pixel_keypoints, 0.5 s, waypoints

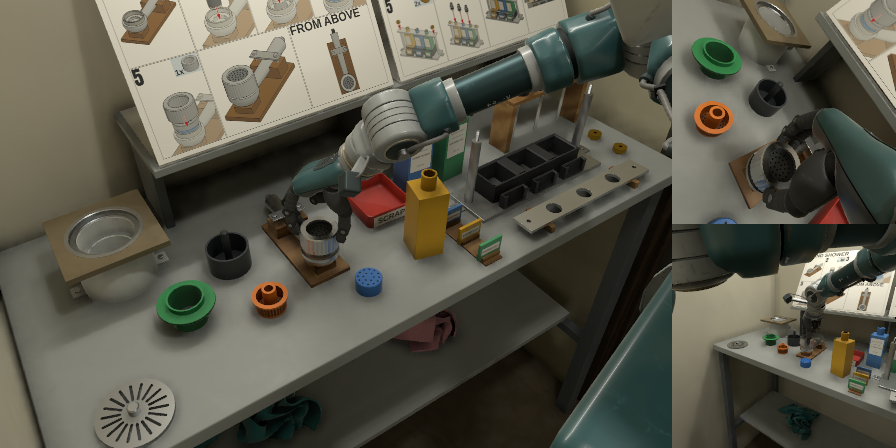R -25 8 902, 2 76 65, -92 -25 31, 53, tips 15 12 124, 24 80 125, 6 80 125, -10 43 56, -22 42 51. Camera 680, -3 -75 -66

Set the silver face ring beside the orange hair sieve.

R477381475498491478464477474t502524497i499487498m500487497r500500500l500500500
